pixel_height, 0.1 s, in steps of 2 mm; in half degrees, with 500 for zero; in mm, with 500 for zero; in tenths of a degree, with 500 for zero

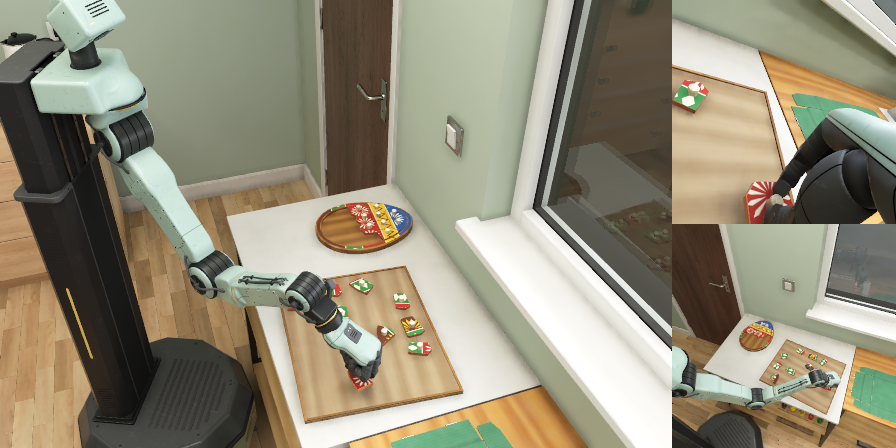R 39 1204 1017, 0 100 0, 91 0 -41, 2, tips 20 40 148, 22 69 150, 8 53 82, -13 49 73. Base. Camera 2025, -1 60 80, 100 2 0

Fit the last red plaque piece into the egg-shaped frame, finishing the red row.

R361358417500491500498t501509497i502491497m500500496r500501497 B500500500
